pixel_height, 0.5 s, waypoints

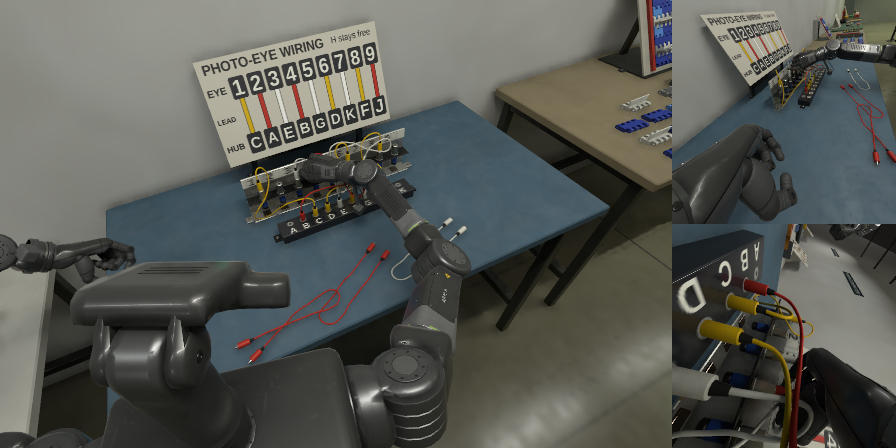R -109 668 841, -32 37 87, -95 -17 -28, 1, tips 14 35 106, 18 56 109, 7 45 63, -10 43 55, -22 42 51. L -496 622 434, 44 88 -18, -39 0 -92, 8, tips 17 -30 106, 18 -64 108, 6 -43 74, -10 -40 66, -21 -40 59. Base. Camera 785, -4 74 67, 100 6 0

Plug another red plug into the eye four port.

R311165121502500489505t504495501i499508499m499499511r500498510l501498506 L144283148500529500504t500503500i499497500m500500500r500499499l500500500 B500500500
